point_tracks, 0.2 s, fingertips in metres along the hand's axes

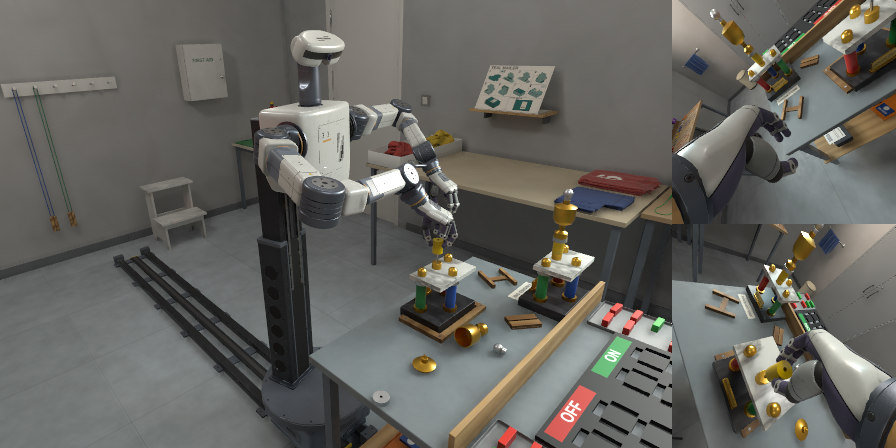R 295 54 1254, 4 92 38, 98 2 -17, 22, tips 15 28 124, 23 66 125, 6 65 124, -10 43 56, -22 42 51. L 389 -50 1576, 3 92 38, -68 -26 69, 35, tips 15 -22 124, 24 -72 125, 6 -72 126, -10 -40 66, -21 -39 60. Base. Camera 775, -3 -92 -38
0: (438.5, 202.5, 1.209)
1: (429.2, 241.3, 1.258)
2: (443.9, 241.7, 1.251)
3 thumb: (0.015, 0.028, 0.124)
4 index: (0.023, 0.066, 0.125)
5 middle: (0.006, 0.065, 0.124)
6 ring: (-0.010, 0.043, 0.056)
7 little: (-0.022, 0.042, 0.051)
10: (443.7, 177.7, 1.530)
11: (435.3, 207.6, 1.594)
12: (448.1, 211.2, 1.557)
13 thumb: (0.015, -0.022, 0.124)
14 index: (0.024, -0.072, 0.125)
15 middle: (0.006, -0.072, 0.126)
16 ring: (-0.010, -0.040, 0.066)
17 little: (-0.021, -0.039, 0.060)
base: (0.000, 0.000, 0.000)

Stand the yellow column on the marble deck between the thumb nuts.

0: (437.9, 211.1, 1.219)
1: (431.3, 249.3, 1.267)
2: (440.7, 249.6, 1.262)
3 thumb: (0.015, 0.042, 0.121)
4 index: (0.022, 0.058, 0.123)
5 middle: (0.006, 0.060, 0.123)
10: (443.7, 177.7, 1.530)
11: (435.3, 207.6, 1.594)
12: (448.2, 211.2, 1.557)
13 thumb: (0.015, -0.021, 0.124)
15 middle: (0.006, -0.072, 0.125)
